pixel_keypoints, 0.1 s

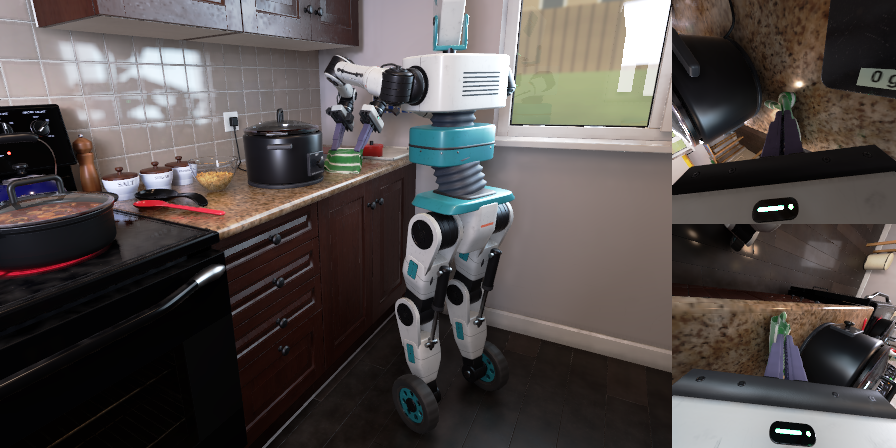R 88 -291 1645, -39 90 -20, -43 -37 -82, 4. L -3 -306 1699, -21 93 -30, 44 37 82, 3. Base. Camera 1226, -3 -95 -31

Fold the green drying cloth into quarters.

R533349501522389499521387505 L504348502500387499498385505 B500500500
